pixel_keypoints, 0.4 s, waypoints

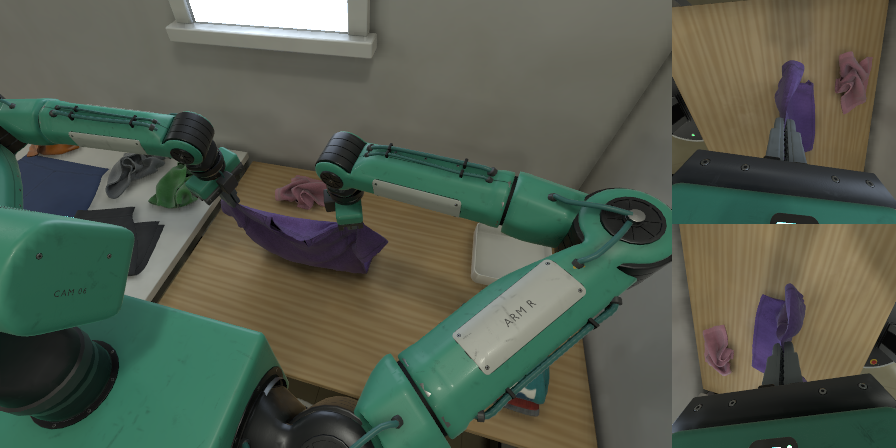R 34 -4 752, 11 47 88, 5 88 -48, 3. L -238 -55 812, 11 47 88, 56 -76 33, 2. Base. Camera 871, -5 -64 -77

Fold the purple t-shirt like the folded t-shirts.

R505494503510529500510539504 L370456503395495500390502503 B500500500
